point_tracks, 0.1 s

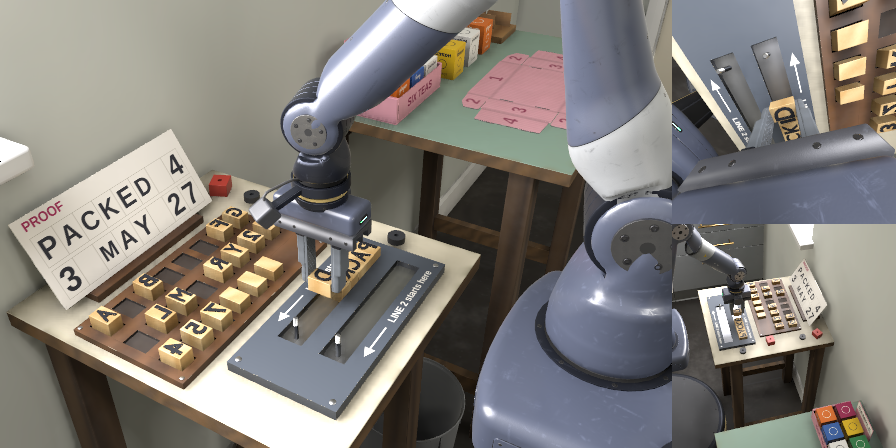R -16 66 872, 1 82 57, -86 -28 42, 33. Base. Camera 607, -1 -82 -57
0: (320.5, 195.7, 0.803)
1: (340.8, 281.4, 0.861)
2: (305.3, 268.5, 0.883)
base: (0.000, 0.000, 0.000)

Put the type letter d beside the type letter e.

0: (322.6, 205.4, 0.811)
1: (340.1, 288.8, 0.870)
2: (310.1, 277.8, 0.889)
